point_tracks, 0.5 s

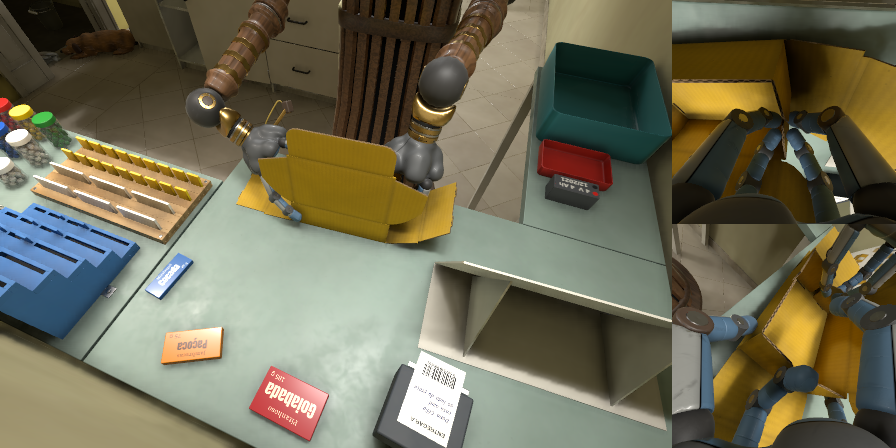R -59 -104 830, 79 52 32, -31 79 -52, 146, tips 0 -60 175, 90 0 179, 0 106 178, 26 0 113. L 126 -30 762, -21 76 61, 86 -14 48, 18, tips 0 20 179, 18 0 179, 1 -18 179, -18 1 178. Base. Camera 1463, 1 -58 -82
0: (268.7, 151.3, 0.791)
1: (322.0, 156.8, 0.873)
2: (298.1, 206.5, 0.787)
3: (0.000, -0.060, 0.175)
4: (0.090, 0.000, 0.179)
5: (0.000, 0.106, 0.178)
6: (0.026, 0.000, 0.113)
10: (409.8, 162.9, 0.689)
11: (397.9, 208.7, 0.772)
12: (384.5, 210.8, 0.753)
13: (0.000, 0.020, 0.179)
14: (0.018, 0.000, 0.179)
15: (0.001, -0.018, 0.179)
16: (-0.018, 0.001, 0.178)
base: (0.000, 0.000, 0.000)

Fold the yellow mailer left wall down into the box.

0: (268.6, 151.4, 0.791)
1: (320.9, 158.7, 0.869)
2: (299.3, 204.1, 0.790)
3: (0.000, -0.052, 0.174)
4: (0.089, 0.000, 0.179)
5: (0.000, 0.093, 0.182)
6: (0.025, 0.000, 0.113)
10: (409.9, 162.9, 0.690)
11: (403.3, 207.7, 0.779)
12: (378.8, 211.6, 0.746)
13: (0.000, 0.035, 0.179)
14: (0.035, 0.000, 0.178)
15: (0.000, -0.035, 0.179)
16: (-0.035, 0.000, 0.178)
